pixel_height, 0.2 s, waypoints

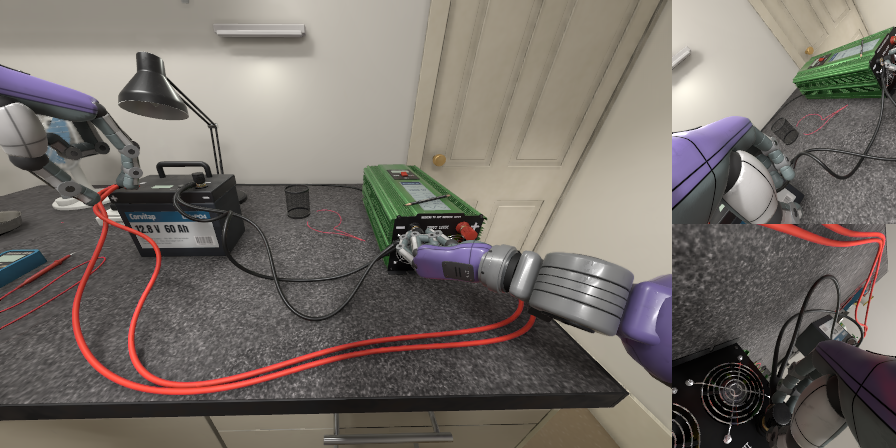R 166 231 373, -3 -1 100, -93 36 -2, 22, tips 15 28 124, 24 64 125, 6 65 125, -10 43 56. L -272 87 255, 0 98 20, -42 18 -89, 24, tips 15 -28 124, 24 -66 125, 6 -67 126, -10 -40 66. Base. Head 0 29. Camera 350, 0 48 88, 100 0 0

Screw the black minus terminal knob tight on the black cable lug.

R420237116502500408502t500499500i500500500m500501500r500498506 L106185263500499500499t500500500i500499501m499500500r500500499 B500500500
